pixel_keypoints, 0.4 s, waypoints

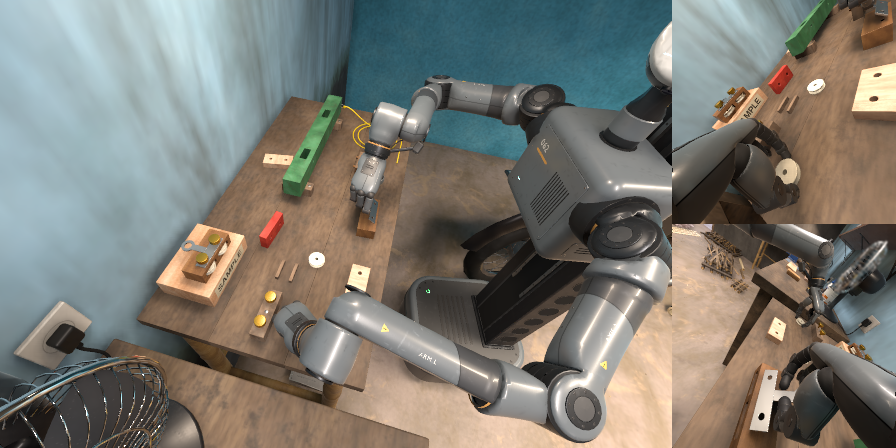R 81 -46 828, -6 62 78, -44 69 -58, 1, tips 16 32 108, 25 56 109, 6 44 66, -13 42 58. L -73 229 655, -7 62 78, 62 64 -45, 19, tips 16 -22 123, 26 -71 125, 6 -45 64, -14 -43 57. Base. Camera 674, 6 -62 -78

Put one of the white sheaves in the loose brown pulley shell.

R533430520528476515526481520t502505498i500495497m500500501r500500500 L463627502468669506461655496t502491499i499509498m500500500r500500500 B500500500
